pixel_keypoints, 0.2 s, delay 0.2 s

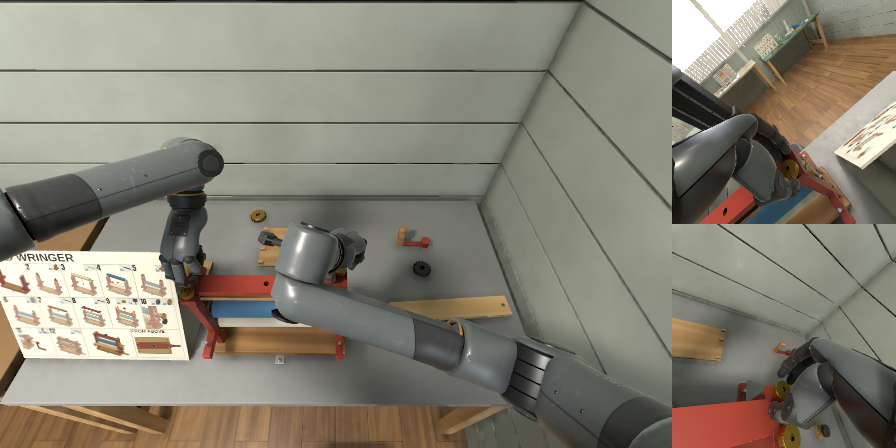R 6 87 657, 0 64 77, 56 -64 53, 36, tips 17 21 124, 26 73 125, 6 73 125, -13 40 65. L -293 86 652, 0 63 78, 10 -77 63, 35, tips 17 -20 123, 26 -72 124, 6 -72 125, -13 -41 65. Base. Head 0 50. Camera 850, 0 -64 -77

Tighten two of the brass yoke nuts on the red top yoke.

R502505497500576496505546499t500500500i500501500m500500500r500500502 L331507495355543498355581493t500500500i500500500m500499499r500500501 B500500500
